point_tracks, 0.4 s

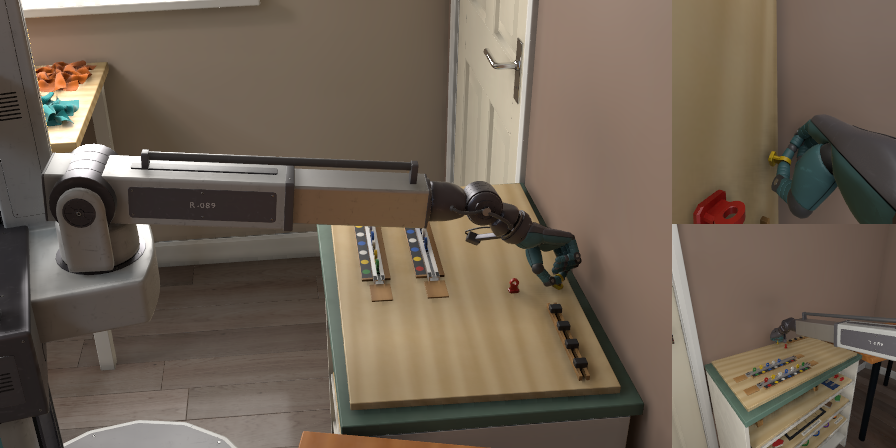R 428 113 1744, 40 91 -7, 81 -32 50, 0, tips 18 39 103, 20 52 102, 6 35 84, -8 31 76, -18 31 68. Base. Camera 1793, -3 -87 -50
0: (536.7, 225.1, 1.753)
1: (559.9, 285.5, 1.739)
2: (567.2, 281.8, 1.749)
3: (0.018, 0.039, 0.103)
4: (0.020, 0.052, 0.102)
5: (0.006, 0.035, 0.084)
6: (-0.008, 0.031, 0.076)
7: (-0.018, 0.031, 0.068)
base: (0.000, 0.000, 0.000)

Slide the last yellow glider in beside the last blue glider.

0: (536.8, 224.9, 1.754)
1: (559.0, 285.6, 1.739)
2: (566.6, 282.0, 1.749)
3: (0.022, 0.063, 0.086)
4: (0.025, 0.033, 0.085)
5: (0.006, 0.033, 0.078)
6: (-0.008, 0.029, 0.070)
7: (-0.016, 0.030, 0.061)
